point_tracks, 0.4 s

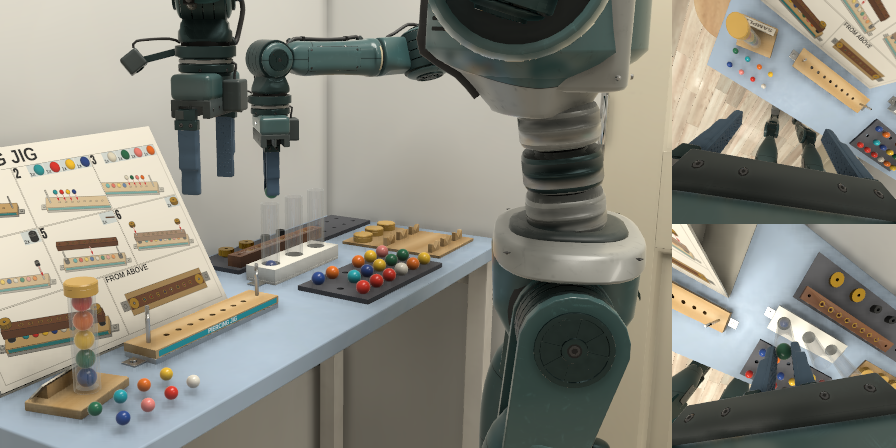R -107 -62 1458, 0 97 23, -20 -22 95, 20. L -150 -58 1043, 0 97 23, 20 -22 95, 110. Base. Camera 431, 0 -97 -23
0: (269.3, 113.2, 1.430)
1: (272.4, 187.8, 1.439)
2: (269.1, 183.4, 1.477)
10: (205.4, 71.8, 1.016)
11: (225.8, 165.4, 1.105)
12: (189.0, 183.9, 0.981)
base: (0.000, 0.000, 0.000)

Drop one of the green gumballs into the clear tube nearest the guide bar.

0: (268.9, 115.7, 1.431)
1: (271.6, 190.1, 1.441)
2: (268.6, 185.9, 1.477)
10: (205.5, 71.8, 1.016)
11: (225.9, 165.3, 1.105)
12: (189.1, 183.9, 0.981)
